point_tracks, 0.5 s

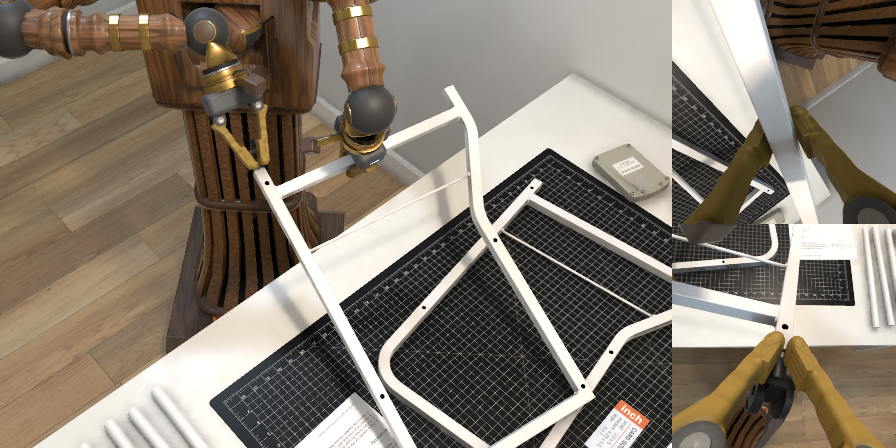R -127 -103 1206, 34 90 26, -87 41 -28, 2. L 26 -102 1273, -11 29 95, -49 -85 20, 11. Camera 1878, 1 -65 -76
0: (227.1, 86.7, 1.175)
1: (261.7, 155.7, 1.209)
2: (249.0, 161.0, 1.203)
10: (360.5, 133.3, 1.158)
11: (346.0, 154.5, 1.276)
12: (355.0, 169.8, 1.269)

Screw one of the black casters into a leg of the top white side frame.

0: (209.8, 95.7, 1.173)
1: (259.2, 155.8, 1.205)
2: (245.4, 164.2, 1.209)
10: (360.8, 132.7, 1.156)
11: (347.4, 156.6, 1.272)
12: (353.4, 166.5, 1.268)
